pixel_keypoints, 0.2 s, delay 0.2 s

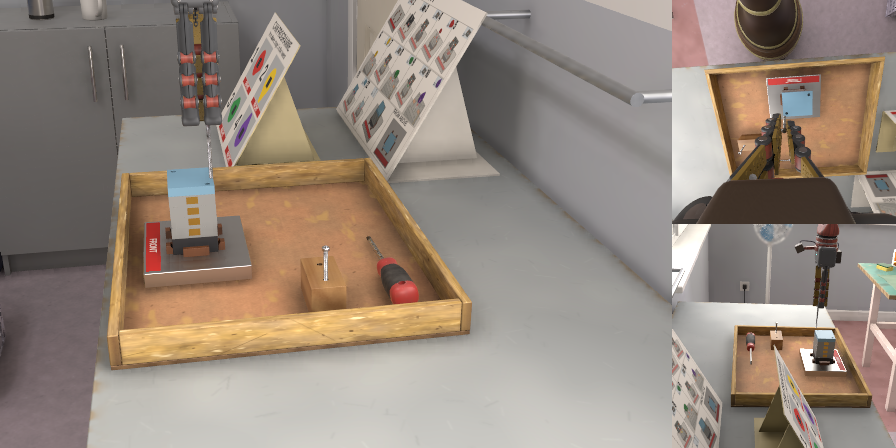R -158 -137 1024, 0 92 39, -17 -39 91, 8. Base. Camera 494, 0 -92 -40

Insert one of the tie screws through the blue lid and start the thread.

R353170503360329507359321500 B500500500
